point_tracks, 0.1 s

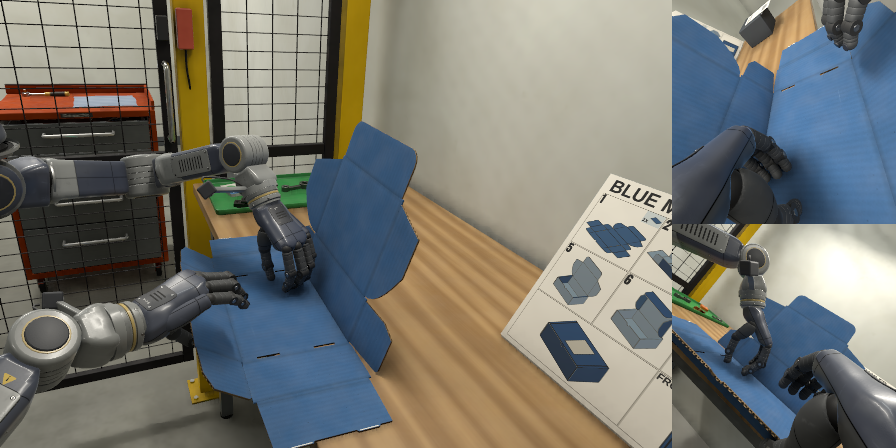R -173 134 703, 42 48 77, 53 -82 22, 59, tips 15 7 124, 21 81 125, 4 81 125, -12 82 122, -27 83 109. L -102 101 883, -5 91 41, -74 -31 60, 31, tips 14 -23 124, 21 -70 125, 4 -69 124, -13 -72 122, -27 -74 109. Base. Camera 1321, 6 -91 -40
0: (156.5, 283.8, 0.611)
1: (198.6, 339.5, 0.695)
2: (230.4, 292.3, 0.712)
3: (0.015, 0.007, 0.124)
4: (0.021, 0.081, 0.125)
5: (0.004, 0.081, 0.125)
6: (-0.012, 0.082, 0.122)
7: (-0.027, 0.083, 0.109)
10: (278.8, 217.9, 0.834)
11: (269.2, 273.3, 0.899)
12: (288.1, 284.0, 0.868)
13: (0.014, -0.023, 0.124)
14: (0.021, -0.070, 0.125)
15: (0.004, -0.069, 0.124)
16: (-0.013, -0.072, 0.122)
17: (-0.027, -0.074, 0.109)
base: (0.000, 0.000, 0.000)

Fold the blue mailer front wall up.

0: (179.4, 262.0, 0.618)
1: (215.9, 322.5, 0.696)
2: (245.3, 285.7, 0.714)
3: (0.014, 0.014, 0.125)
4: (0.021, 0.080, 0.125)
7: (-0.027, 0.084, 0.109)
10: (278.9, 225.3, 0.840)
11: (272.0, 281.4, 0.900)
12: (284.8, 288.9, 0.879)
13: (0.016, -0.033, 0.122)
14: (0.021, -0.067, 0.124)
16: (-0.013, -0.071, 0.122)
17: (-0.027, -0.073, 0.109)
